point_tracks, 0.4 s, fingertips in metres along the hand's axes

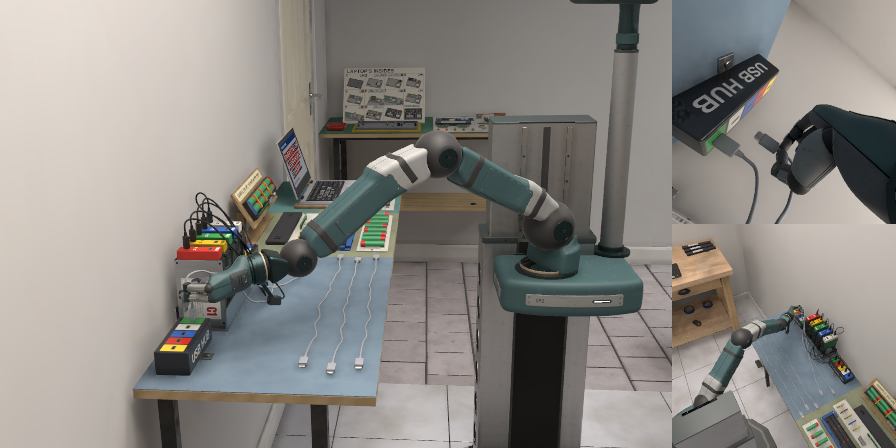R -300 127 1527, -95 7 30, -27 27 -92, 0, tips 18 37 106, 19 52 108, 7 45 63. Base. Camera 681, -2 -96 -29
0: (236.7, 286.0, 1.491)
1: (182.1, 286.8, 1.536)
2: (177.4, 290.4, 1.517)
3 thumb: (0.018, 0.037, 0.106)
4 index: (0.019, 0.052, 0.108)
5 middle: (0.007, 0.045, 0.063)
base: (0.000, 0.000, 0.000)

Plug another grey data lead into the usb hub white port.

0: (235.5, 286.9, 1.491)
1: (181.1, 287.8, 1.537)
2: (176.4, 291.5, 1.518)
3 thumb: (0.019, 0.044, 0.103)
4 index: (0.020, 0.046, 0.105)
5 middle: (0.006, 0.045, 0.064)
